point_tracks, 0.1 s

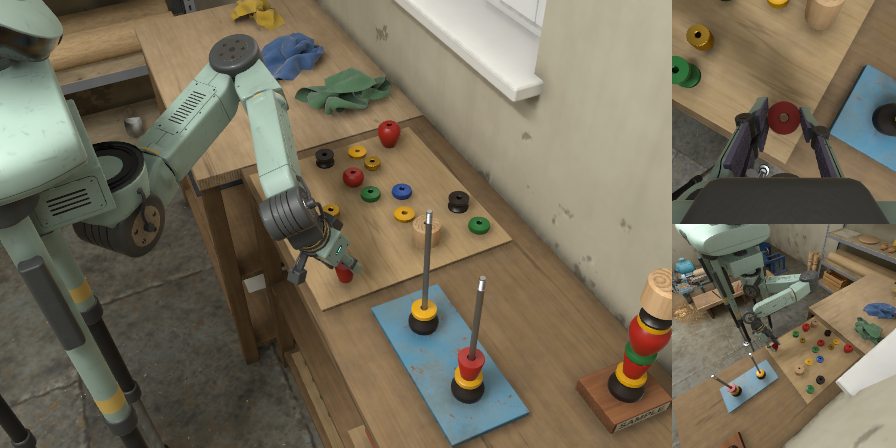R 14 70 1218, 36 35 87, 79 38 -48, 39. Base. Camera 953, -6 -73 -68
0: (318.3, 239.3, 1.114)
1: (330.2, 254.0, 1.232)
2: (355.5, 267.0, 1.203)
base: (0.000, 0.000, 0.000)

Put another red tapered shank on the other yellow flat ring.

0: (319.4, 221.7, 1.079)
1: (334.3, 239.6, 1.195)
2: (356.0, 251.1, 1.170)
